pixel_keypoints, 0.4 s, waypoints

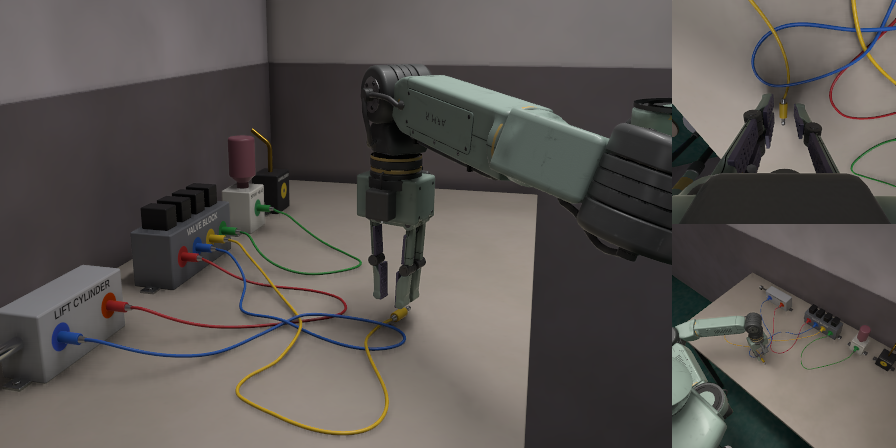R 74 81 917, 1 96 28, -83 -15 54, 26. Base. Camera 380, 0 -96 -28

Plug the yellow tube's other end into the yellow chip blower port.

R558492509572631508542619508 B500500500
